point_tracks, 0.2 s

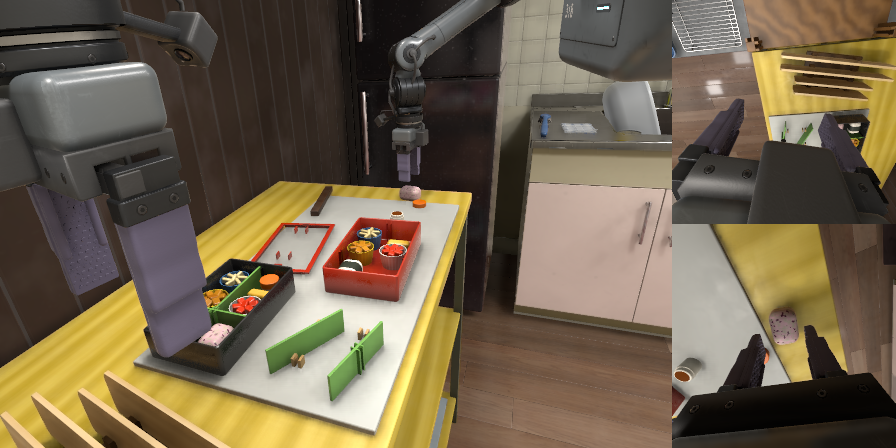R 191 -133 1110, 8 91 42, 54 -39 74, 49. L -120 40 247, 8 91 41, -78 -20 59, 94. Base. Camera 1279, -8 -91 -41
0: (407.7, 126.2, 1.061)
1: (402.6, 176.2, 1.085)
2: (413.6, 168.2, 1.136)
10: (56.4, 74.2, 0.198)
11: (86.3, 265.7, 0.281)
12: (184.5, 324.2, 0.214)
base: (0.000, 0.000, 0.000)

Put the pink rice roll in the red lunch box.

0: (408.3, 135.5, 1.070)
1: (403.2, 184.9, 1.094)
2: (414.1, 176.6, 1.145)
10: (56.2, 74.0, 0.198)
11: (86.1, 265.5, 0.281)
12: (184.3, 323.9, 0.214)
